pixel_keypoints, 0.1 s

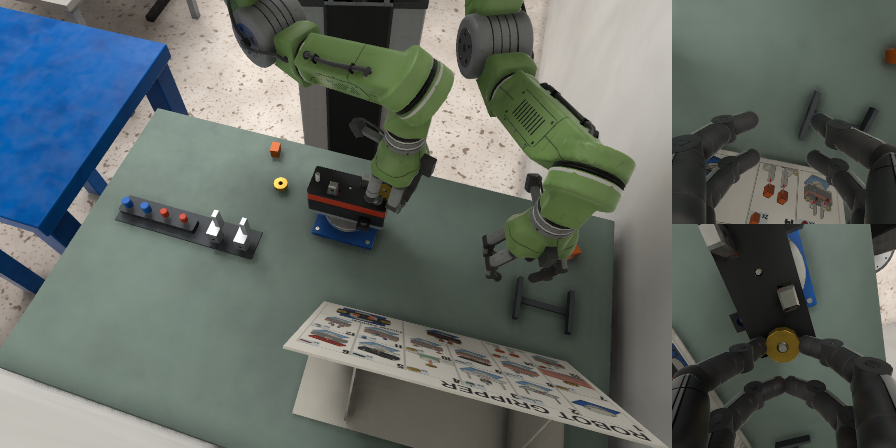R 98 -49 796, 0 48 88, 56 -73 39, 22, tips 18 -20 146, 18 19 146, -18 6 142, -18 -5 142. L 287 67 753, 0 48 88, 100 4 -2, 42, tips 18 29 146, 18 -29 147, -18 -29 146, -18 29 146. Base. Camera 1603, -1 -48 -88

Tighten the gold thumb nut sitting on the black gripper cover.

R560395496546464503559455490t500517493i500479492m500491496r500509497 L705507500696561500655559500t500500500i500500499m500500500r500500500 B500500500
